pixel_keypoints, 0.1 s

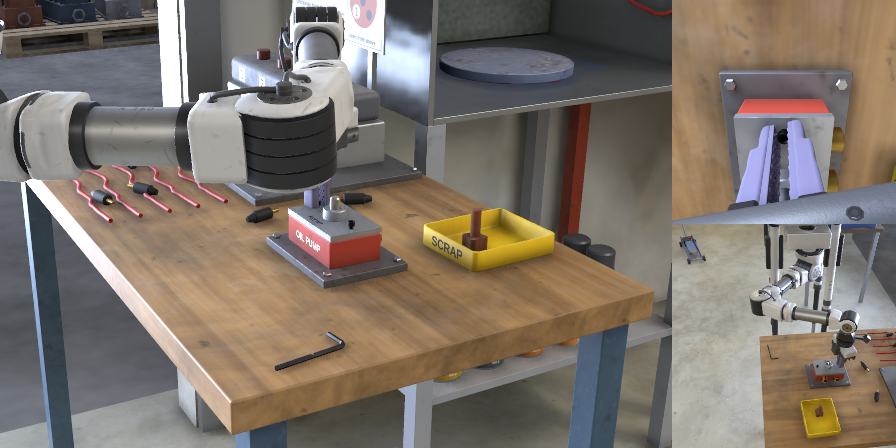R -26 -37 1373, 0 93 36, 74 -24 62, 8. Base. Camera 528, 1 -93 -36

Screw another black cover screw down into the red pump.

R480331499473460505488458494 B500500500
